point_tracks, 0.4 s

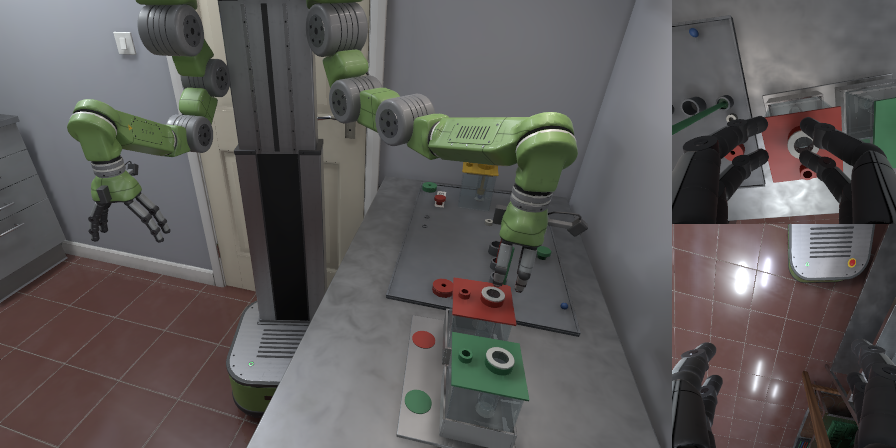R -470 19 912, 1 85 52, 100 1 -4, 126, tips 18 -74 147, 18 74 147, -18 74 147, -18 -74 147. L 321 94 732, 2 85 52, -43 48 -76, 30, tips 19 23 146, 18 -24 146, -18 -23 146, -18 24 146. Base. Camera 1454, -1 -86 -52
0: (114.0, 183.8, 0.850)
1: (98.6, 230.8, 0.915)
2: (160.9, 231.6, 0.909)
3: (0.018, -0.074, 0.147)
4: (0.018, 0.074, 0.147)
5: (-0.018, 0.074, 0.147)
6: (-0.018, -0.074, 0.147)
10: (524.0, 218.0, 0.670)
11: (507.9, 282.1, 0.713)
12: (510.7, 266.2, 0.752)
13: (0.019, 0.023, 0.146)
14: (0.018, -0.024, 0.146)
15: (-0.018, -0.023, 0.146)
16: (-0.018, 0.024, 0.146)
base: (0.000, 0.000, 0.000)

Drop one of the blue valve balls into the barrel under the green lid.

0: (114.2, 183.5, 0.850)
1: (98.7, 230.5, 0.915)
2: (161.0, 231.4, 0.909)
10: (550.7, 206.1, 0.723)
11: (550.1, 266.9, 0.760)
12: (548.4, 254.7, 0.793)
13: (0.019, 0.020, 0.146)
14: (0.018, -0.019, 0.146)
15: (-0.018, -0.020, 0.146)
16: (-0.018, 0.020, 0.146)
